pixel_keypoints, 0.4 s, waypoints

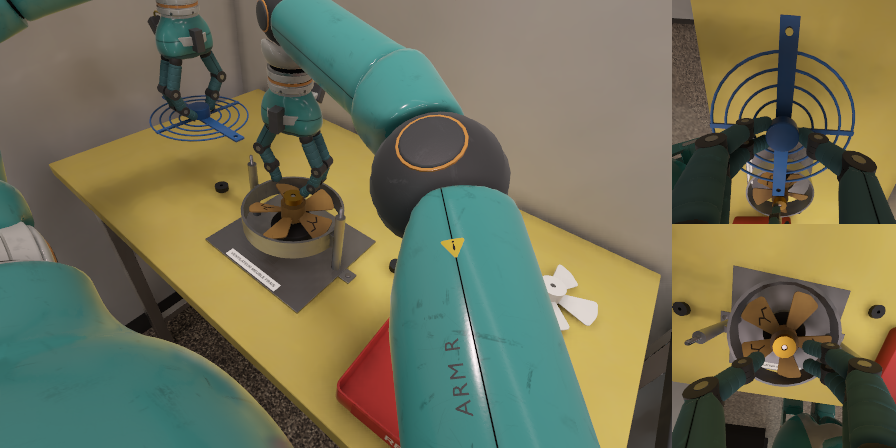R -69 -72 584, -6 74 67, 90 34 -28, 41, tips 0 -30 145, 12 28 146, -12 29 146. L -244 -210 653, -6 73 68, 64 -50 59, 26, tips 0 22 145, 12 -21 146, -12 -22 146. Base. Camera 488, 7 -73 -68

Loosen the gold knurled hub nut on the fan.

R454352538440443533472460534t500500500i500500500m500500500 L348214500370318494355327507t500481493i500515495m500515495 B500500500
